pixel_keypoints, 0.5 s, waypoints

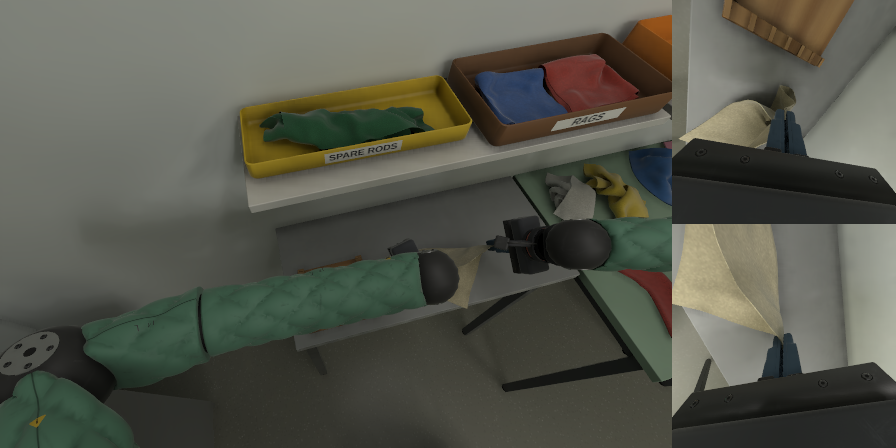R 367 49 735, -18 7 98, -18 -98 4, 2. L 148 91 713, -1 3 100, -44 -90 3, 2. Base. Camera 748, -3 -52 -85

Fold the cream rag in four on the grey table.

R697560514657559513655549512 L581602515565579512568588513 B500500500
